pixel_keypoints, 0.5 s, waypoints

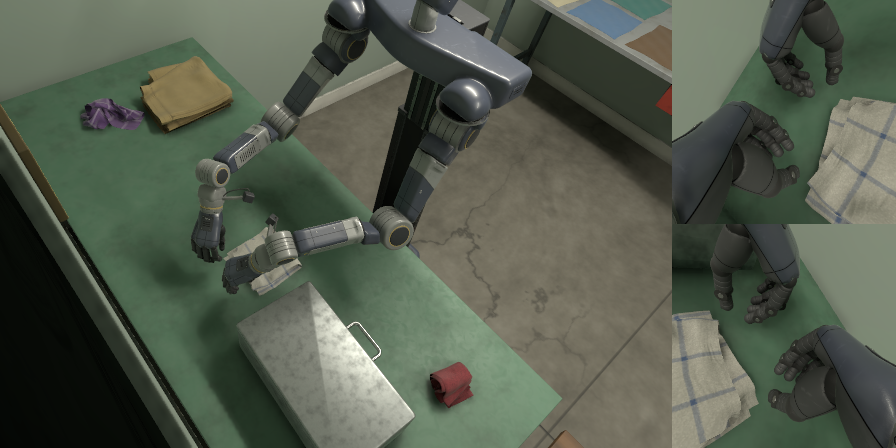R -328 79 1364, 1 57 82, -22 81 -55, 18, tips 15 30 125, 21 63 125, 4 63 126, -13 64 122, -28 66 109. L -253 149 1322, -5 51 86, 100 0 6, 18, tips 15 -31 124, 21 -63 125, 4 -64 125, -13 -64 122, -28 -66 109. Base. Camera 2041, 10 -59 -80

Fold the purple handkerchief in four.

R375502496385532494381545497t500500500i500500500m500500500r500500500l500500500 L402548495415578496398578495t500500500i500500500m500500500r500500500l500500500 B500500500
